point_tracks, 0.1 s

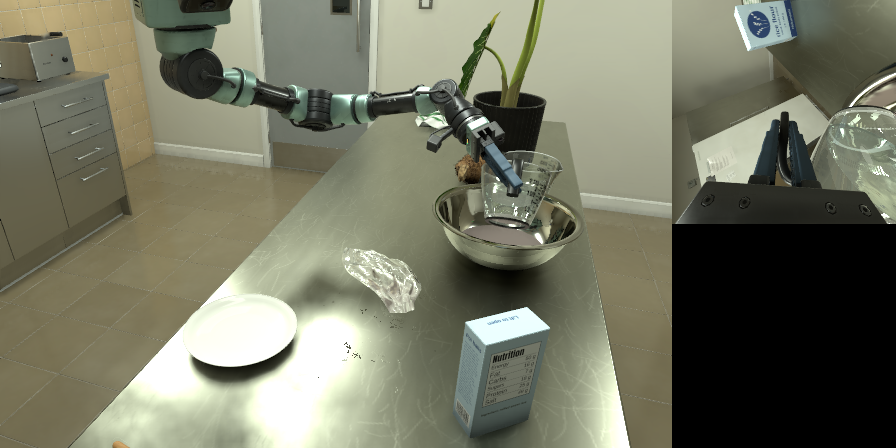R 321 -70 917, 38 77 -51, 21 47 86, 12. Camera 600, 0 -88 -47
0: (478.5, 138.4, 0.978)
1: (514.4, 179.4, 0.903)
2: (512.7, 189.0, 0.931)

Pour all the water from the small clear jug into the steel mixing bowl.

0: (480.0, 135.5, 0.984)
1: (517.8, 174.7, 0.910)
2: (516.4, 181.4, 0.926)
